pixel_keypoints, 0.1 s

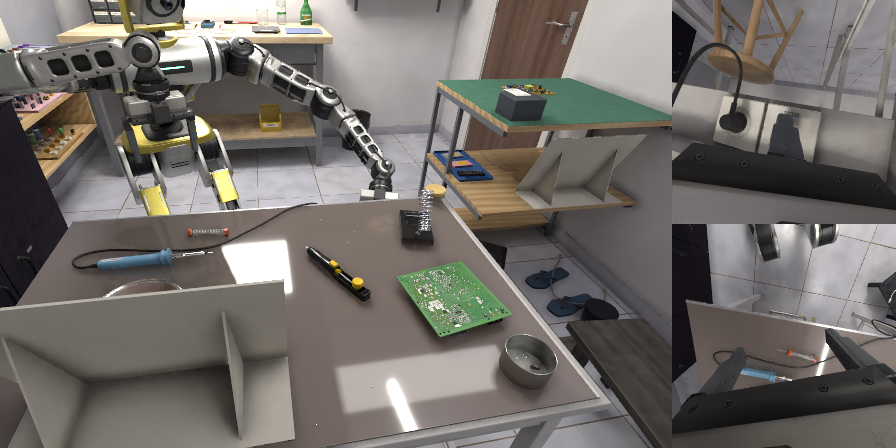R -379 -164 846, -3 82 57, 83 -30 48, 110. L 110 19 1059, -16 88 -46, 99 12 -11, 0. Base. Camera 1242, 3 -82 -57

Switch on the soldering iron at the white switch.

R318308500 L543457496543512495535510495
